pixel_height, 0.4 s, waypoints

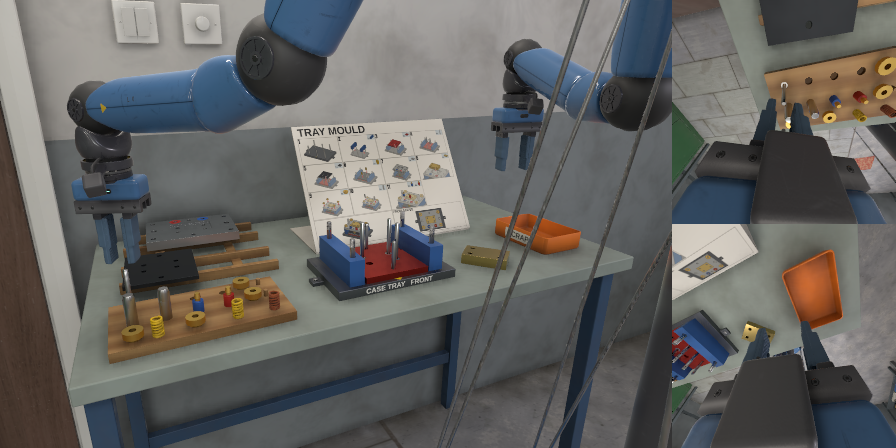R 392 198 1015, 0 100 -1, 98 0 18, 47. L -340 267 672, -1 100 0, 100 1 5, 24. Base. Camera 384, 0 31 95, 100 1 0

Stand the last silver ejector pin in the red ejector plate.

R511163186 L125277075500500500476 B500500500
